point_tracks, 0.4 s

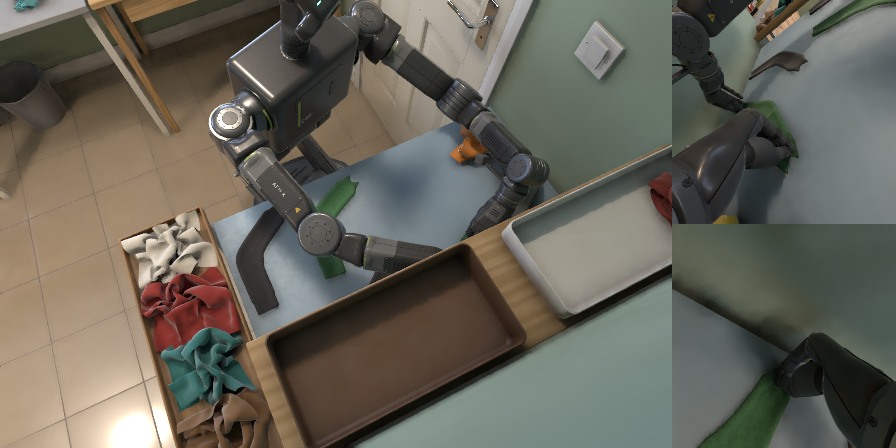R 314 254 999, 3 38 92, 32 87 -37, 0, tips 15 38 125, 20 52 126, 8 50 127, -12 47 122, -28 49 109. L 359 28 1096, -1 45 89, 63 -69 35, 0, tips 13 -47 124, 22 -49 125, 3 -46 125, -12 -47 121, -28 -49 109. Base. Camera 1043, -3 -40 -92
0: (480.7, 320.5, 0.888)
1: (464.0, 324.9, 1.003)
2: (467.6, 333.0, 0.995)
3: (0.015, 0.038, 0.125)
4: (0.020, 0.052, 0.126)
5: (0.008, 0.050, 0.127)
6: (-0.012, 0.047, 0.122)
7: (-0.028, 0.049, 0.109)
10: (486.9, 212.2, 0.989)
11: (473.4, 231.1, 1.100)
12: (469.4, 236.3, 1.092)
13: (0.013, -0.047, 0.124)
14: (0.022, -0.049, 0.125)
15: (0.003, -0.046, 0.125)
16: (-0.012, -0.047, 0.121)
17: (-0.028, -0.049, 0.109)
base: (0.000, 0.000, 0.000)

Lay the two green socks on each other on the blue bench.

0: (479.1, 318.6, 0.893)
1: (462.6, 323.0, 1.008)
2: (466.1, 331.0, 1.000)
3: (0.019, 0.072, 0.110)
4: (0.020, 0.034, 0.118)
5: (0.005, 0.038, 0.121)
10: (486.0, 213.4, 0.988)
11: (472.6, 232.2, 1.099)
12: (468.5, 237.6, 1.091)
13: (0.019, -0.076, 0.109)
14: (0.018, -0.031, 0.116)
15: (0.005, -0.038, 0.120)
